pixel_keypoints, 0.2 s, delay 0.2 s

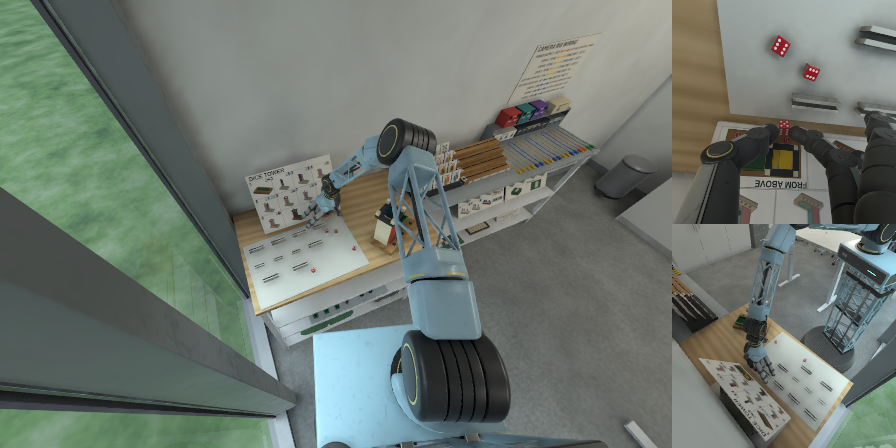R -57 -55 1330, -18 44 88, -85 38 -37, 12, tips 0 -19 176, 30 109 169, 0 17 178, -30 108 170. Camera 1087, 0 -60 -80

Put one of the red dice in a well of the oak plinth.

R492461491490479489486480494t500503499i500500500m500495498r500506495
